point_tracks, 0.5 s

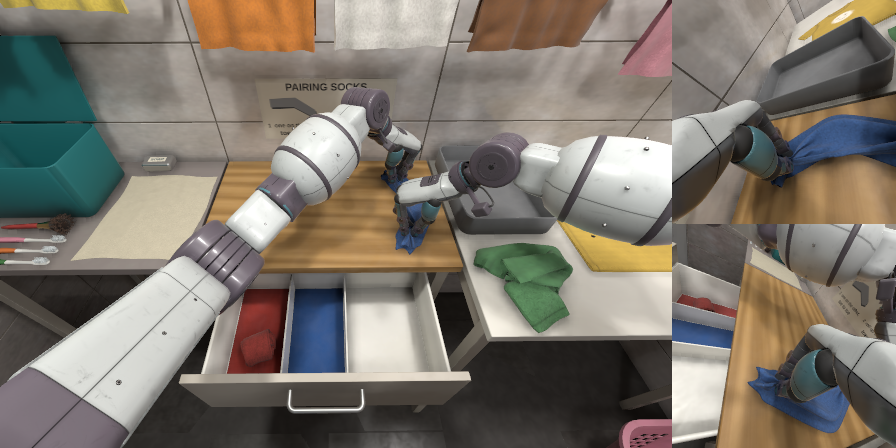R 176 10 718, 0 67 74, -89 -34 31, 0, tips 22 46 155, 31 65 156, 5 61 155. L 172 -136 848, -1 65 76, -87 37 -32, 0, tips 21 -44 154, 30 -64 155, 5 -62 155. Base. Head 0 48. Camera 1409, 0 -67 -74
0: (419.1, 189.2, 0.629)
1: (412.8, 228.6, 0.715)
2: (404.7, 225.7, 0.722)
3: (0.022, 0.046, 0.155)
4: (0.031, 0.065, 0.156)
5: (0.005, 0.061, 0.155)
10: (404.1, 137.9, 0.757)
11: (393.3, 175.8, 0.845)
12: (399.1, 173.6, 0.851)
13: (0.021, -0.044, 0.154)
14: (0.030, -0.064, 0.155)
15: (0.005, -0.062, 0.155)
base: (0.000, 0.000, 0.000)
head: (0.000, 0.837)

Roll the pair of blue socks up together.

0: (419.1, 189.2, 0.629)
1: (422.5, 232.0, 0.708)
2: (395.3, 222.2, 0.729)
3: (0.021, 0.022, 0.153)
4: (0.030, 0.092, 0.155)
5: (0.006, 0.093, 0.156)
10: (404.2, 137.8, 0.757)
11: (386.6, 178.4, 0.837)
12: (405.6, 171.0, 0.859)
13: (0.021, -0.021, 0.153)
14: (0.030, -0.093, 0.155)
15: (0.006, -0.091, 0.154)
head: (0.000, 0.835)
